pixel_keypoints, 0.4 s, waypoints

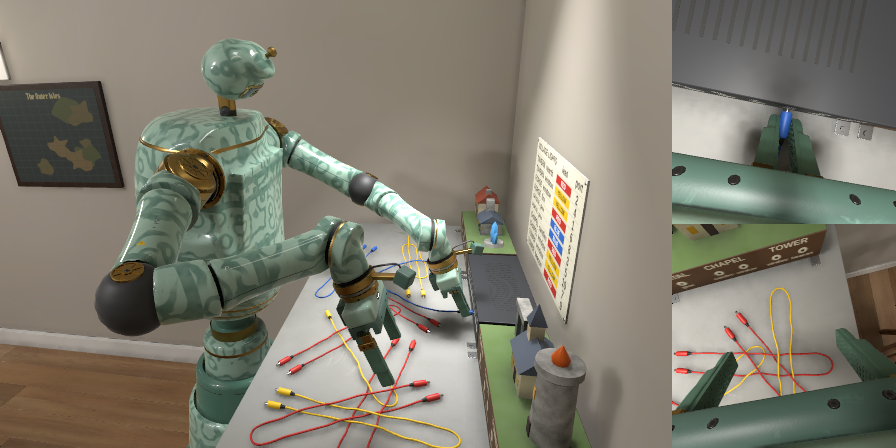R 89 213 736, 42 87 25, -21 36 -91, 110. L 311 207 1083, 45 86 24, -22 36 -91, 11. Base. Camera 641, -5 -93 -36

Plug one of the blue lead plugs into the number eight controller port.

R524601500557658500549732500 L613565498632630502631623493 B500500500
